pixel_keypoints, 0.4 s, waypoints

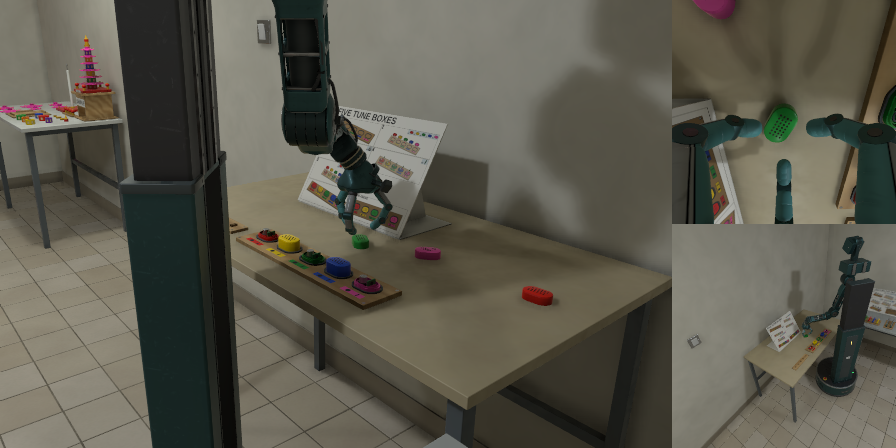R 52 9 1375, -1 95 32, -99 4 -14, 56, tips 0 -36 142, 32 18 142, -31 18 142. Base. Camera 495, 0 -95 -32

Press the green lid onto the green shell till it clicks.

R522433501535506501506508502t500500499i500500500m500500500 B500500500
